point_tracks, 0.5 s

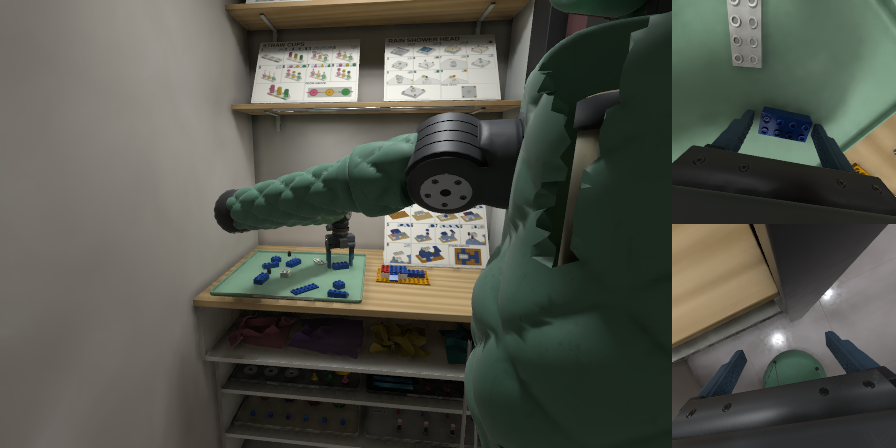R 585 264 860, 11 85 52, 95 7 -32, 110. L 16 159 1328, 0 98 22, 95 -7 30, 80. Base. Camera 472, 0 -98 -22
0: (573.6, 290.9, 0.797)
1: (532.8, 321.0, 0.881)
2: (591.3, 329.5, 0.840)
10: (339.3, 233.9, 1.301)
11: (350.8, 261.7, 1.343)
12: (327.0, 264.3, 1.313)
base: (0.000, 0.000, 0.000)

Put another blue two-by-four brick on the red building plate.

0: (573.6, 290.9, 0.798)
1: (532.9, 321.1, 0.881)
2: (591.3, 329.6, 0.840)
10: (339.2, 233.8, 1.301)
11: (347.8, 262.0, 1.339)
12: (330.0, 263.9, 1.317)
